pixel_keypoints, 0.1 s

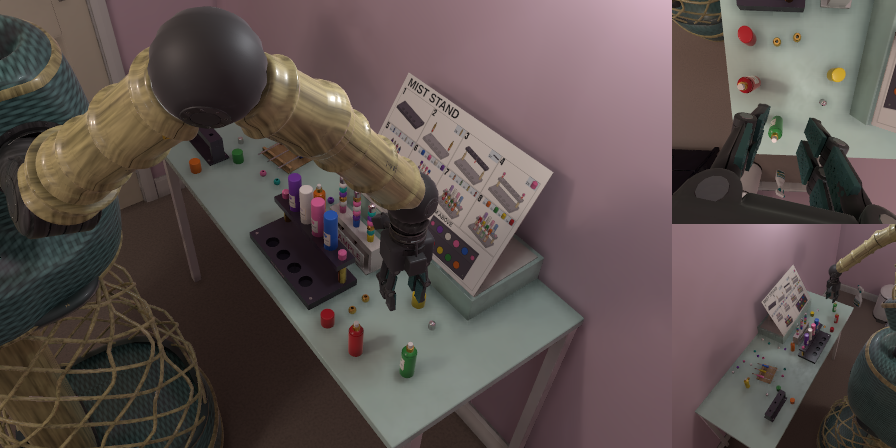R 123 124 1194, 1 73 69, 94 -24 24, 45. Base. Camera 1901, 0 -70 -71

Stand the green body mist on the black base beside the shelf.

R573562516552630519585621514 B500500500
